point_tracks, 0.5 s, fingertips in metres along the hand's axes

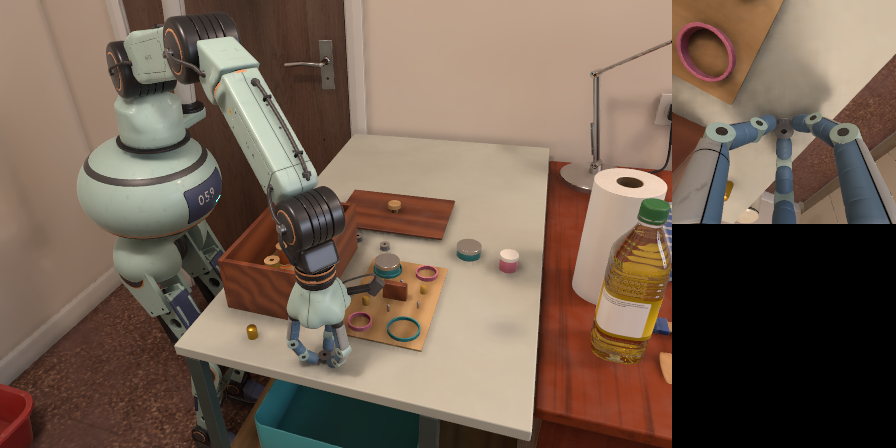R -19 206 841, 7 85 52, -30 52 -80, 20, tips 0 -18 146, 16 9 146, -15 9 147. Base. Camera 1426, -7 -85 -52
0: (317.0, 293.4, 0.779)
1: (327.1, 343.4, 0.857)
2: (319.2, 361.1, 0.826)
3 thumb: (0.000, -0.018, 0.146)
4 index: (0.016, 0.009, 0.146)
5 middle: (-0.015, 0.009, 0.147)
base: (0.000, 0.000, 0.000)

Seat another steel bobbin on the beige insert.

0: (325.5, 281.8, 0.779)
1: (333.1, 337.0, 0.850)
2: (329.2, 345.8, 0.833)
3 thumb: (0.000, -0.003, 0.139)
4 index: (-0.004, -0.002, 0.135)
5 middle: (0.005, -0.003, 0.135)
